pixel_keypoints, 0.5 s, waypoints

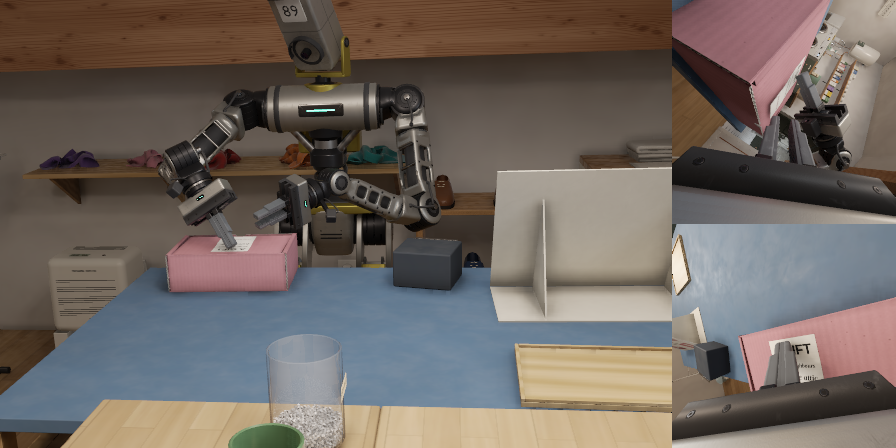R -219 37 1702, 51 84 -18, -82 54 20, 0. L -165 -10 1809, -77 42 -49, -9 -82 -57, 14. Base. Camera 537, -4 -97 -24

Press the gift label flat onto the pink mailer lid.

R370447520400513521394521520 L521424453467446470478481489 B500500500
